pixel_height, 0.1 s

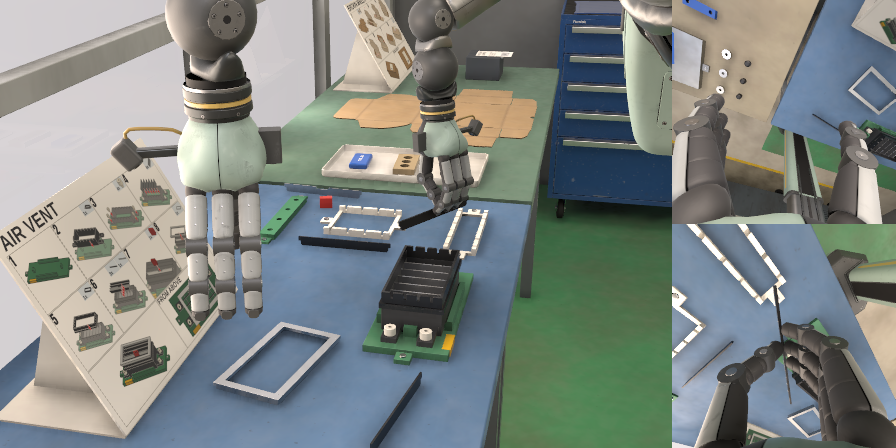R 175 560 1444, 7 99 -9, 64 -12 -76, 0, tips 0 -9 145, 23 6 147, 0 7 147, -23 8 147. L -107 354 757, 0 100 -1, -6 1 100, 126, tips 0 76 145, 23 -74 147, 0 -74 147, -23 -74 147. Base. Camera 679, -1 38 92, 100 2 0

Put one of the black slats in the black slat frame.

R436210121500480500500t500509496i500496499m500494498r500496498 L230264325 B500500500
